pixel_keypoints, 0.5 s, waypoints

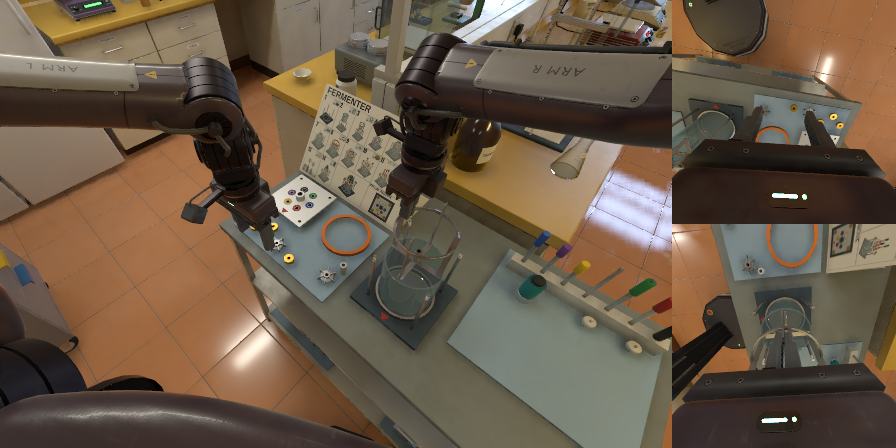R 138 -26 601, 0 62 78, 68 -57 46, 3. L -154 19 597, 0 63 78, -79 -48 39, 61. Base. Camera 749, 0 -63 -78

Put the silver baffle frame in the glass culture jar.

R573461623560521607565515602 L404447500
